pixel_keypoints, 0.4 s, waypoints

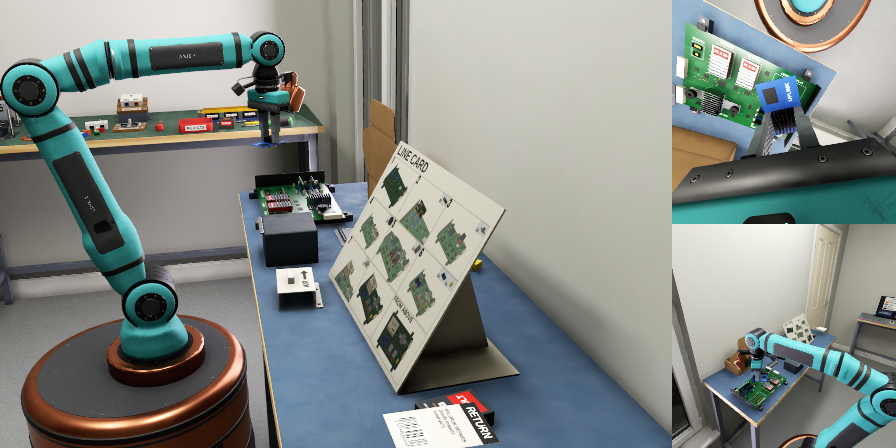R -170 -225 1736, 2 94 34, -75 -22 63, 29. Base. Camera 1422, -2 -94 -35

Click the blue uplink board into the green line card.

R432316510438384517431384502 B500500500
